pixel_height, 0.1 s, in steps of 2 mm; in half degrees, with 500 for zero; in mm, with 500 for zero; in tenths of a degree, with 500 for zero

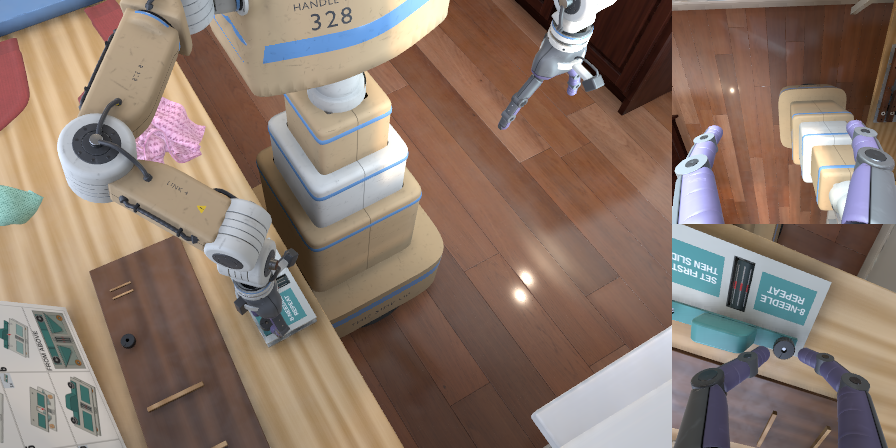R -132 995 389, 0 100 0, 72 0 -69, 29, tips 0 -23 146, 0 22 146. L 341 806 704, 0 100 0, -87 0 -50, 126, tips 0 75 146, 0 -74 147. Base. Camera 1778, -1 86 50, 100 1 0

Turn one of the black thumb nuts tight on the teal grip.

R265318392500442500501t500499500i500500501 L539104486 B500500500
